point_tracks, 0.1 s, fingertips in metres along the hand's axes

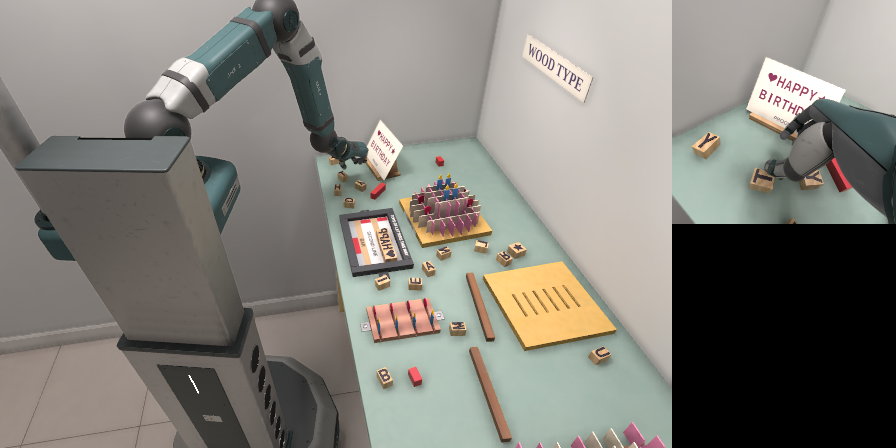R 54 -195 1385, -6 41 91, 93 -30 20, 25, tips 15 19 124, 16 75 125, 6 43 74. Base. Camera 824, -5 -75 -66
0: (355.5, 141.2, 1.276)
1: (345.2, 164.8, 1.381)
2: (358.0, 161.0, 1.390)
3 thumb: (0.015, 0.019, 0.124)
4 index: (0.016, 0.075, 0.125)
5 middle: (0.006, 0.043, 0.074)
base: (0.000, 0.000, 0.000)

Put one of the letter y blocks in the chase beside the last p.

0: (347.0, 135.7, 1.307)
1: (336.2, 158.0, 1.413)
2: (348.5, 154.1, 1.423)
3 thumb: (0.015, 0.020, 0.124)
